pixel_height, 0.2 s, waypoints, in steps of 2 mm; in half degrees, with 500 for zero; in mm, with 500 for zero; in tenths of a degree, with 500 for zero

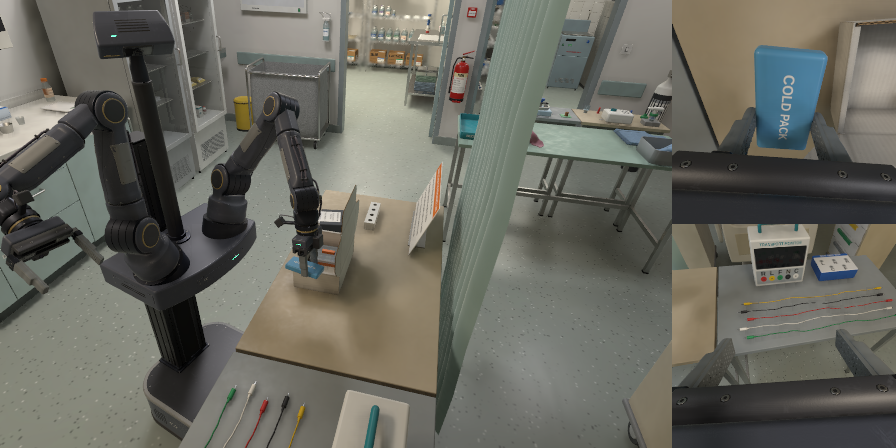R -526 543 634, 75 53 -40, -39 -12 -91, 110. L -60 785 958, 6 99 -14, 38 11 92, 57. Base. Camera 1771, 1 55 84, 100 -3 0

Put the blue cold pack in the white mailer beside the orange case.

R070270614 L308266493500500500490 B453494556
